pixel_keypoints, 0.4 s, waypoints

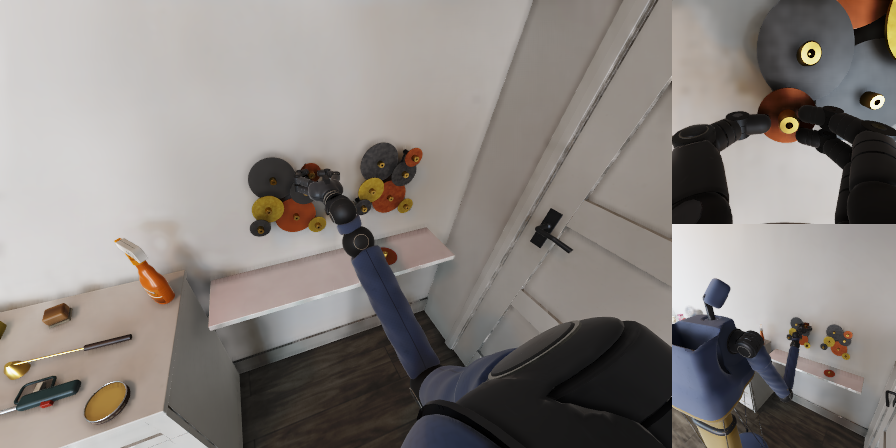R -85 -180 902, -39 -55 73, -92 23 -32, 30, tips 0 -27 158, 15 26 160, -15 26 160. Base. Head -30 38. Camera 885, 0 -79 -61

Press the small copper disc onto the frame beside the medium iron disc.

R489448495484423497468427493t500500500i500500500m500500500 B500500500 E501500
